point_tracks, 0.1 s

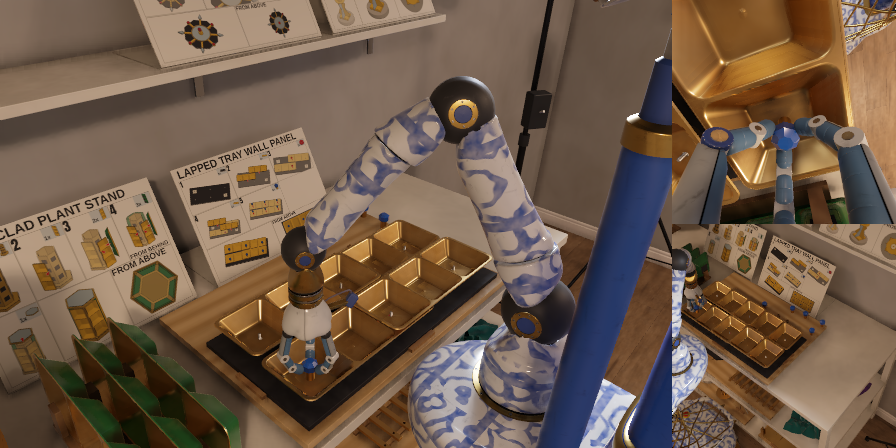R -50 258 1021, 1 87 50, -3 50 -87, 24, tips 0 -19 146, 19 10 146, -17 10 145. Base. Camera 810, 1 -87 -50
0: (305.8, 311.5, 0.961)
1: (309.2, 354.1, 1.040)
2: (307.3, 371.1, 1.002)
3: (0.000, -0.019, 0.146)
4: (0.019, 0.010, 0.146)
5: (-0.017, 0.010, 0.145)
base: (0.000, 0.000, 0.000)

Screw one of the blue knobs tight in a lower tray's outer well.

0: (307.1, 311.3, 0.963)
1: (313.5, 357.9, 1.033)
2: (304.8, 367.5, 1.011)
3: (0.001, -0.006, 0.140)
4: (0.001, 0.001, 0.137)
5: (-0.002, 0.001, 0.138)
